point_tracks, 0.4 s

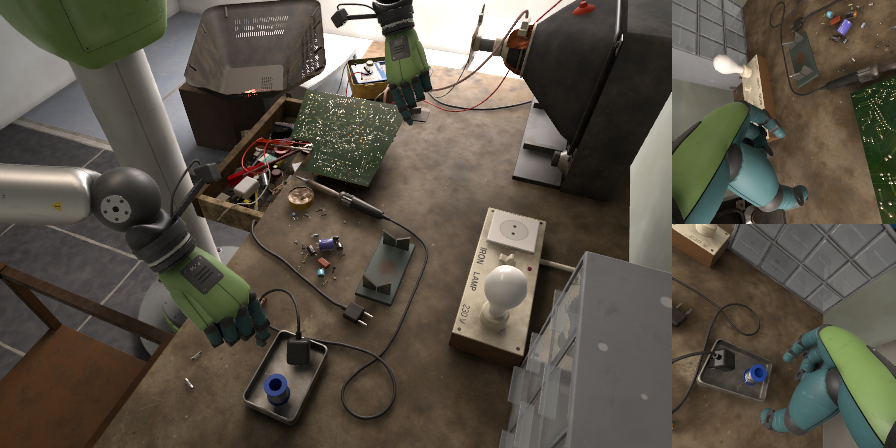R -132 137 623, 4 69 73, 83 38 -41, 42, tips 15 8 124, 15 86 125, 7 44 74, -10 40 66, -22 40 59. L 143 -236 909, 35 54 76, 4 -82 57, 43, tips 15 -7 124, 15 -87 126, 6 -44 74, -10 -40 66, -21 -39 60. Camera 1451, -4 -68 -73
0: (217.5, 269.8, 0.536)
1: (221.1, 313.6, 0.635)
2: (254.9, 335.0, 0.610)
3: (0.015, 0.008, 0.124)
4: (0.015, 0.086, 0.125)
5: (0.007, 0.044, 0.074)
6: (-0.010, 0.040, 0.066)
7: (-0.022, 0.040, 0.059)
10: (391.6, 54.0, 0.817)
11: (406.4, 93.3, 0.926)
12: (407.8, 114.9, 0.891)
13: (0.015, -0.007, 0.124)
14: (0.015, -0.087, 0.126)
15: (0.006, -0.044, 0.074)
16: (-0.010, -0.040, 0.066)
17: (-0.021, -0.039, 0.060)

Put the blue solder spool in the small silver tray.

done
